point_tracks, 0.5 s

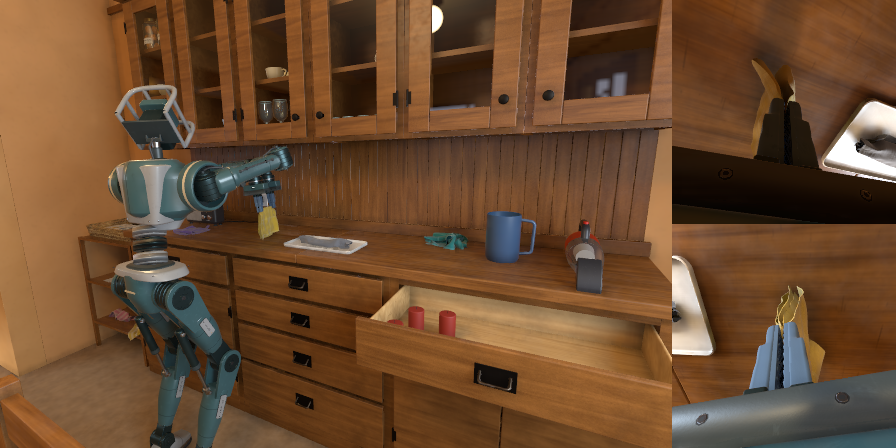R -359 -68 1732, 15 98 15, -93 9 35, 3. L -320 -92 1844, 15 98 15, 93 -9 -35, 3. Base. Camera 599, -3 -98 -20
0: (254.5, 183.3, 1.714)
1: (261.1, 208.3, 1.728)
2: (256.9, 208.8, 1.736)
10: (267.1, 181.0, 1.826)
11: (273.4, 204.5, 1.840)
12: (269.4, 205.0, 1.848)
base: (0.000, 0.000, 0.000)

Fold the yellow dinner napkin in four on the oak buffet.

0: (256.3, 184.2, 1.711)
1: (266.5, 208.0, 1.717)
2: (263.0, 209.2, 1.725)
10: (269.0, 182.1, 1.824)
11: (279.2, 204.2, 1.829)
12: (275.1, 205.6, 1.839)
